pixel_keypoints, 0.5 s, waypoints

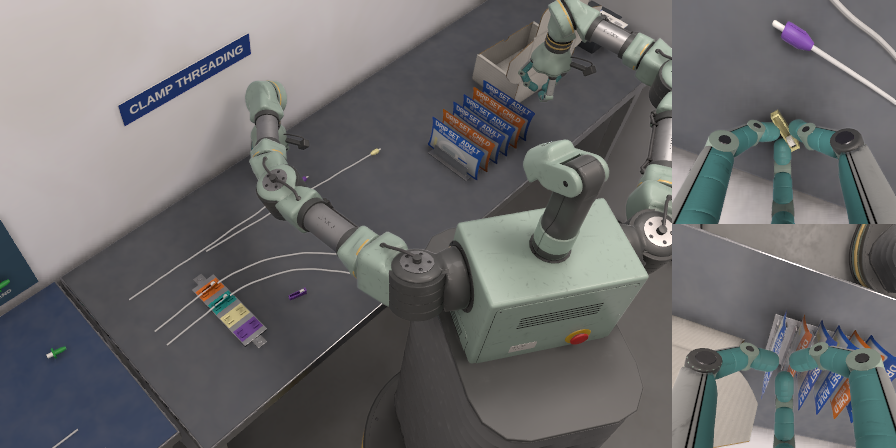R 500 -324 1724, -2 55 83, -86 41 -30, 13, tips 0 -14 133, 12 7 133, -13 8 133. L -163 -145 1781, -2 59 81, 21 79 -57, 10, tips 0 14 147, 10 -8 145, -10 -8 146. Base. Camera 1368, 2 -59 -81

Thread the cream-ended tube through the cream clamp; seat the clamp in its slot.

R715247500707298501695307499t500500500i499500500m500500500 L437350474440405477440396474t500495498i499503499m501503499 B500500500
